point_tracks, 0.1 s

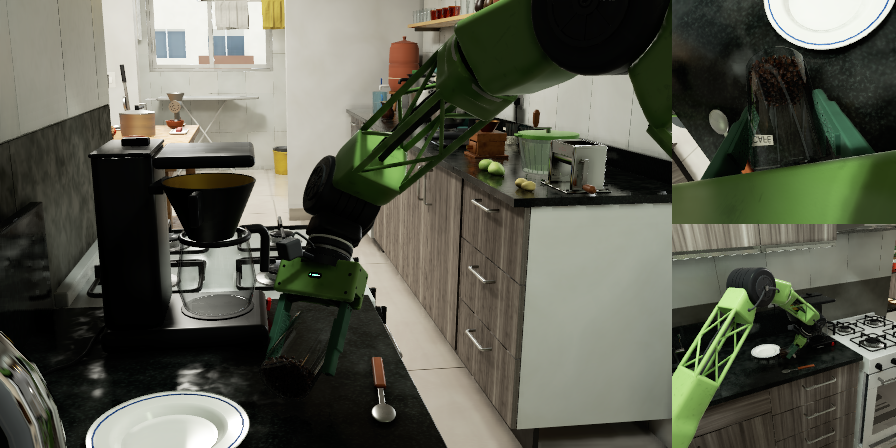R -46 179 891, -23 91 -34, -92 -9 38, 68. Base. Camera 428, 0 -97 -24
0: (321.4, 275.4, 0.932)
1: (330.9, 369.7, 0.874)
2: (268.2, 358.0, 0.907)
base: (0.000, 0.000, 0.000)

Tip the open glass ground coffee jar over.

0: (326.0, 289.8, 0.951)
1: (328.5, 377.7, 0.878)
2: (271.3, 367.1, 0.908)
